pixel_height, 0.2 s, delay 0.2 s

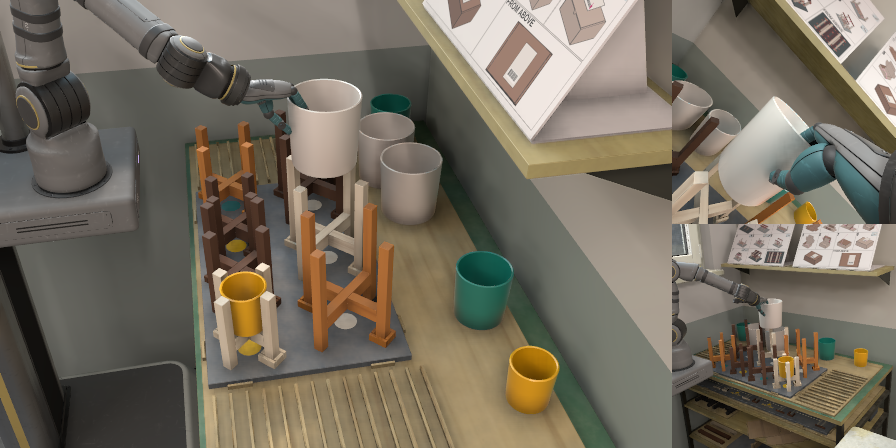R -76 612 1109, 35 93 9, 92 -36 17, 1, tips 11 31 104, 19 44 105, 5 46 105. Base. Camera 929, 0 59 81, 100 1 0

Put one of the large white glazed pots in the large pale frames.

R292134303500500498499t504514495i499497499m500494497 B500500500
